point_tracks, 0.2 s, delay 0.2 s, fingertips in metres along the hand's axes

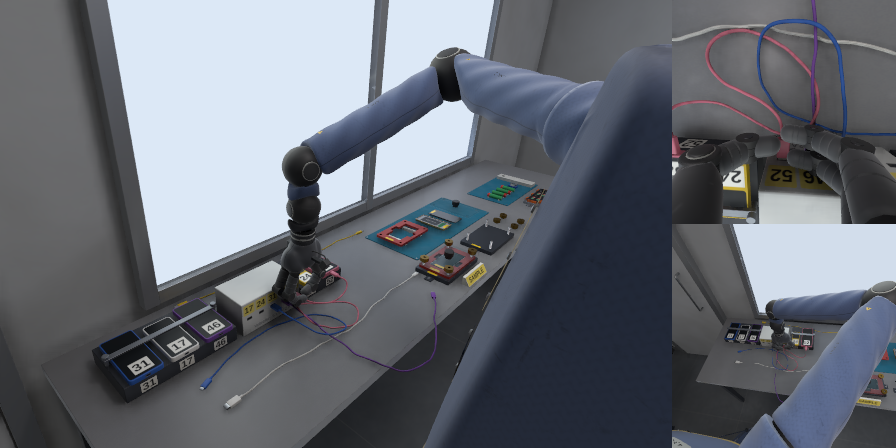R -91 189 1106, -7 86 50, -69 32 -65, 3, tips 0 -16 160, 15 5 161, -15 15 160. Base. Camera 707, 4 -90 -44
0: (301.0, 257.8, 1.046)
1: (303.0, 294.1, 1.114)
2: (296.3, 298.0, 1.098)
3 thumb: (0.000, -0.016, 0.160)
4 index: (0.015, 0.005, 0.161)
5 middle: (-0.015, 0.015, 0.160)
base: (0.000, 0.000, 0.000)

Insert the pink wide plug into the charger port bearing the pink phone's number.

0: (296.4, 257.0, 1.049)
1: (299.4, 292.5, 1.118)
2: (293.7, 296.1, 1.106)
3 thumb: (0.000, 0.004, 0.145)
4 index: (0.015, -0.012, 0.149)
5 middle: (-0.015, -0.003, 0.150)
